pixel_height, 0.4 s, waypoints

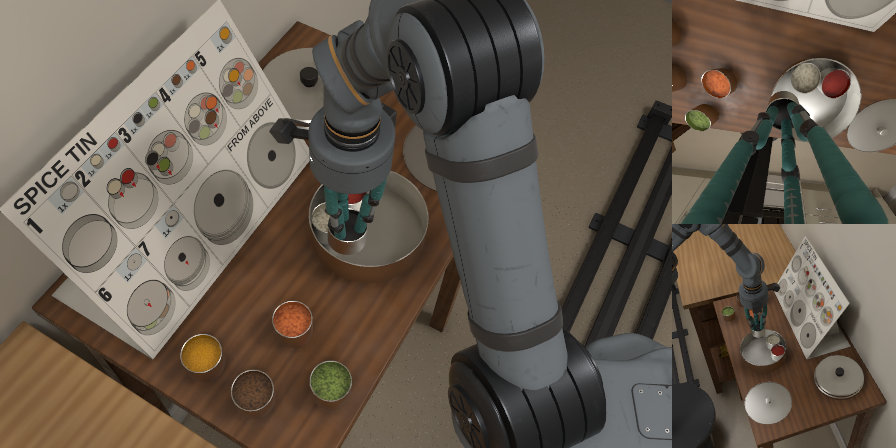R 20 802 509, 0 100 0, -37 0 93, 31. Camera 914, 0 85 53, 100 0 0

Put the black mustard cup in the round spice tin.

R353223104500501500499
